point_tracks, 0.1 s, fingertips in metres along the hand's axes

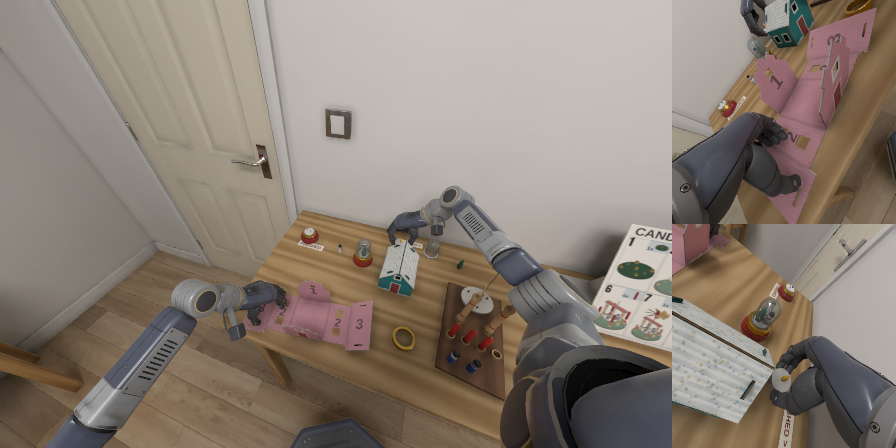R 225 63 785, 0 74 68, -90 -30 33, 30, tips 15 23 124, 24 68 126, 6 68 125, -10 41 58, -21 41 52. L -191 256 644, 0 74 67, -72 47 -51, 58, tips 14 -10 124, 21 -83 125, 4 -83 125, -12 -87 122, -27 -88 110. Base. Camera 1438, 0 -74 -67
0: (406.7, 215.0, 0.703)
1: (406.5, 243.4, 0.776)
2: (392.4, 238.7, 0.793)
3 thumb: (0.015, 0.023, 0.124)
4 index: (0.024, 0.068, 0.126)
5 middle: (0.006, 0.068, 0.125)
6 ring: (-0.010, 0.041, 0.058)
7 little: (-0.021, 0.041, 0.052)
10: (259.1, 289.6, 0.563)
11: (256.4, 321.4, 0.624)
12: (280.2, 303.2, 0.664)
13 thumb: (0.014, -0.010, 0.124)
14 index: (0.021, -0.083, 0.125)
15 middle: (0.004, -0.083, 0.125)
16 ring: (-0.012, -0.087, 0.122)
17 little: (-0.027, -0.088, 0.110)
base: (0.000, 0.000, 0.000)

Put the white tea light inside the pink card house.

0: (406.8, 213.9, 0.702)
1: (404.4, 241.8, 0.777)
2: (394.5, 238.6, 0.789)
3 thumb: (0.016, 0.040, 0.121)
4 index: (0.023, 0.058, 0.123)
5 middle: (0.006, 0.059, 0.122)
6 ring: (-0.010, 0.042, 0.056)
7 little: (-0.021, 0.041, 0.051)
10: (260.3, 292.0, 0.571)
11: (256.3, 324.1, 0.629)
12: (280.9, 305.5, 0.672)
13 thumb: (0.015, -0.010, 0.125)
14 index: (0.021, -0.085, 0.126)
15 middle: (0.004, -0.085, 0.125)
16 ring: (-0.012, -0.086, 0.122)
17 little: (-0.027, -0.088, 0.109)
